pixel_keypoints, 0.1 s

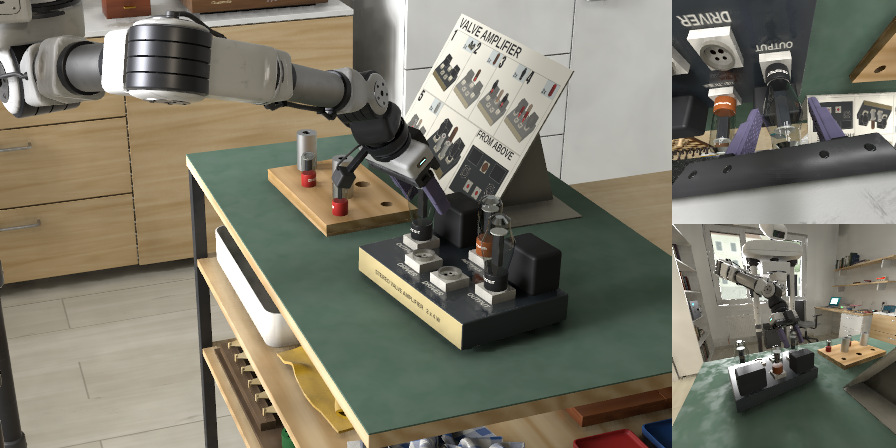R 134 -40 1681, 46 60 65, -61 -32 72, 61. Base. Camera 773, 0 -91 -41

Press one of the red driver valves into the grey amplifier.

R544351484597443484561419485 B500500500
